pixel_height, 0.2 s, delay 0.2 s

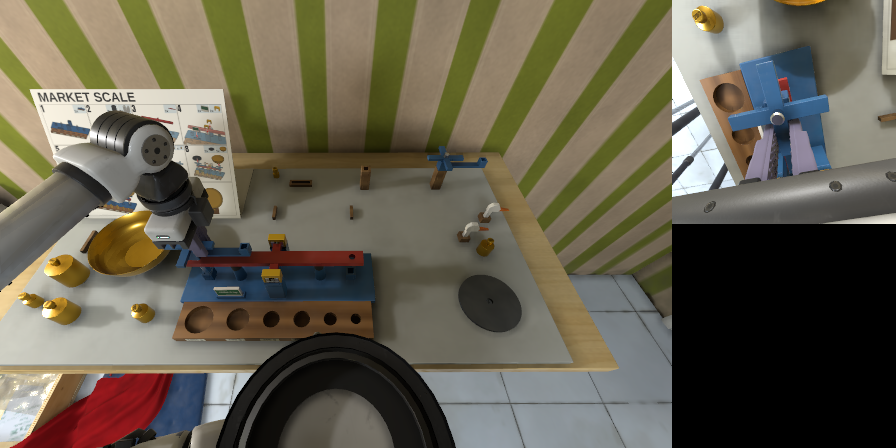R -245 436 289, -1 100 0, 0 0 100, 14. Base. Head 0 52. Camera 586, 0 79 61, 100 0 0

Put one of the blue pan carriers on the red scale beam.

R203247142500500500486 B500500500 E500500
